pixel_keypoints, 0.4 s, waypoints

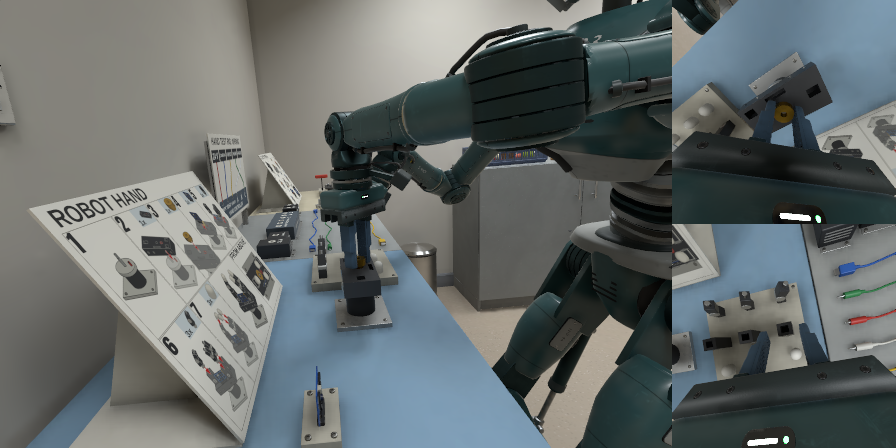R 41 5 896, -46 87 17, -4 -21 98, 42. L 37 58 620, 8 97 22, -69 22 -70, 25. Base. Camera 301, -8 -97 -22

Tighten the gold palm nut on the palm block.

R539437500 L516445500509557491532542508 B500500500
